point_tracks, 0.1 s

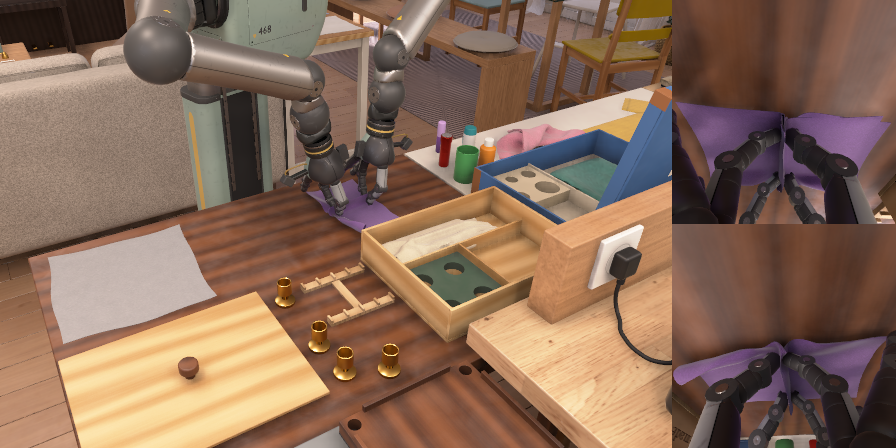R -1 -39 1305, 21 74 64, -51 -47 72, 0, tips 0 -12 146, 23 100 132, 0 5 148, -23 99 132. L 72 -64 1343, -14 87 47, 51 47 -72, 0, tips 0 9 146, 23 -102 130, 0 -9 147, -23 -102 129. Base. Camera 1505, 0 -84 -55
0: (322.0, 160.4, 1.228)
1: (337.0, 207.0, 1.298)
2: (332.2, 202.8, 1.312)
3: (0.000, -0.012, 0.146)
4: (0.023, 0.100, 0.132)
5: (0.000, 0.005, 0.148)
6: (-0.023, 0.099, 0.132)
10: (376.3, 144.2, 1.286)
11: (369.7, 196.4, 1.335)
12: (364.7, 192.5, 1.350)
13: (0.000, 0.009, 0.146)
14: (0.023, -0.102, 0.130)
15: (0.000, -0.009, 0.147)
16: (-0.023, -0.102, 0.129)
base: (0.000, 0.000, 0.000)

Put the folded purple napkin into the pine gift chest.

0: (322.1, 160.5, 1.228)
1: (336.8, 207.1, 1.298)
2: (332.1, 202.9, 1.313)
3: (0.000, 0.002, 0.139)
4: (0.023, 0.093, 0.137)
5: (0.000, -0.017, 0.136)
6: (-0.023, 0.093, 0.137)
10: (376.3, 144.2, 1.287)
11: (369.6, 196.2, 1.337)
12: (364.6, 192.3, 1.351)
13: (0.000, -0.007, 0.138)
14: (0.023, -0.096, 0.135)
15: (0.000, 0.013, 0.136)
16: (-0.023, -0.095, 0.135)
